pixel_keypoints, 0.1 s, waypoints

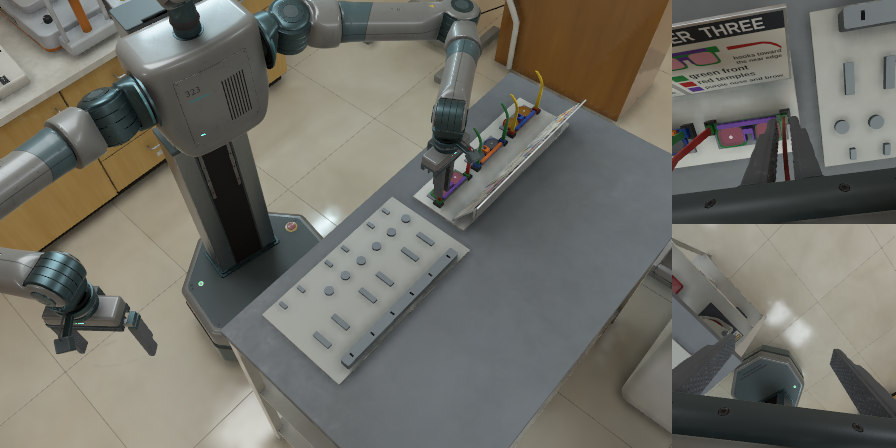R -419 234 1159, 7 57 82, -100 -1 9, 128. L 272 -90 1563, 7 58 81, -70 61 -38, 16. Base. Camera 1316, -7 -58 -81

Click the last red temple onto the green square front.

R256639500318683500245680500 L609376468601432470610419470 B500500500
